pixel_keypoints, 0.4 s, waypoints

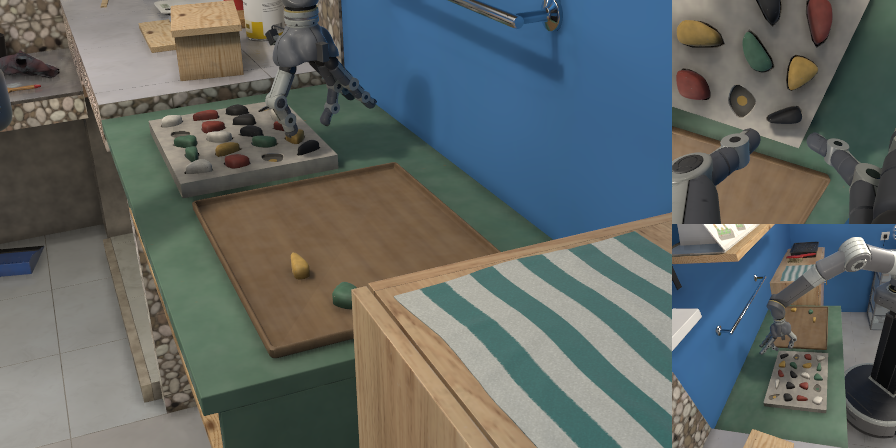R -50 -192 1579, 5 89 46, 79 -31 53, 54, tips 0 -40 176, 30 123 159, 0 38 178, -30 122 160. Base. Camera 628, -5 -89 -45

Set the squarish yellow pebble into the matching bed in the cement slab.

R500280413484388421523377410t500500500i500503498m500501500r500503497 B500500500
